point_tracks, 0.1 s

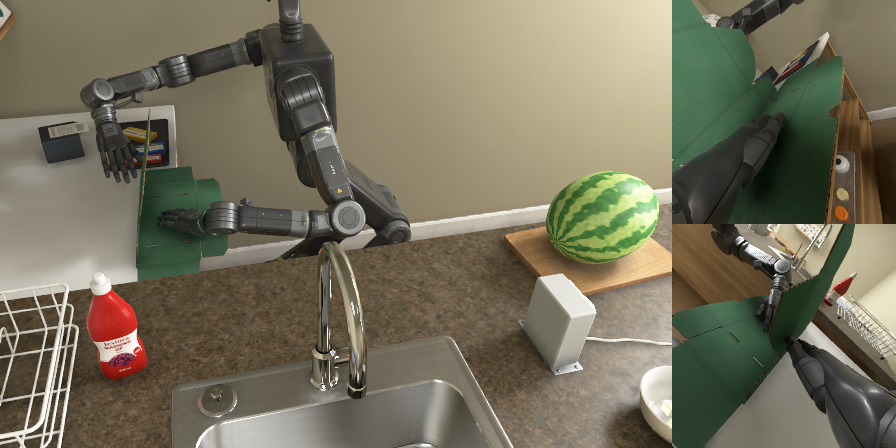R -598 -155 1610, 4 83 55, 45 48 -75, 29, tips 54 105 73, 27 144 96, 4 153 102, -17 145 98, -39 119 90. L -388 46 1532, -26 66 70, 74 60 -29, 31, tips 55 -104 75, 27 -144 96, 5 -154 100, -17 -145 97, -40 -124 84. Base. Camera 1740, 2 -81 -59
0: (114.6, 129.8, 1.544)
1: (123.8, 165.3, 1.629)
2: (126.7, 172.2, 1.592)
3: (0.054, 0.105, 0.073)
4: (0.027, 0.144, 0.096)
5: (0.004, 0.153, 0.102)
6: (-0.017, 0.145, 0.098)
7: (-0.039, 0.119, 0.090)
10: (195.8, 209.7, 1.448)
11: (198.1, 245.5, 1.524)
12: (185.7, 234.1, 1.539)
13: (0.055, -0.104, 0.075)
14: (0.027, -0.144, 0.096)
15: (0.005, -0.154, 0.100)
16: (-0.017, -0.145, 0.097)
17: (-0.040, -0.124, 0.084)
base: (0.000, 0.000, 0.000)

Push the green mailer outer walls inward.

0: (117.9, 131.7, 1.537)
1: (131.9, 163.0, 1.634)
2: (134.8, 171.6, 1.599)
3: (0.057, 0.104, 0.073)
4: (0.027, 0.143, 0.097)
7: (-0.040, 0.123, 0.085)
10: (195.3, 211.7, 1.453)
11: (197.9, 246.6, 1.530)
12: (189.0, 239.0, 1.542)
14: (0.026, -0.138, 0.102)
15: (0.005, -0.143, 0.112)
16: (-0.018, -0.136, 0.106)
17: (-0.040, -0.123, 0.085)
